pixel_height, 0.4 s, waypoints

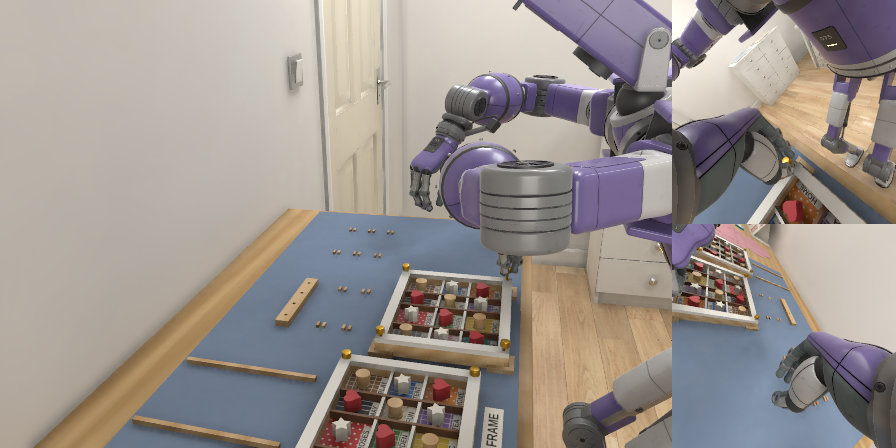R 188 425 1183, 1 100 1, -84 1 -55, 20, tips 15 29 124, 24 64 125, 7 64 125, -10 41 66. L 285 466 944, 0 100 0, -66 1 -75, 4, tips 15 -36 124, 24 -55 126, 6 -56 125, -10 -42 56. Base. Camera 531, -2 37 93, 100 5 0

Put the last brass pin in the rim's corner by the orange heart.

R432201106500500500501t500500500i500500500m499500500r500500500 L507267061500500500496t502487496i499508497m499505498r500500500 B500500500
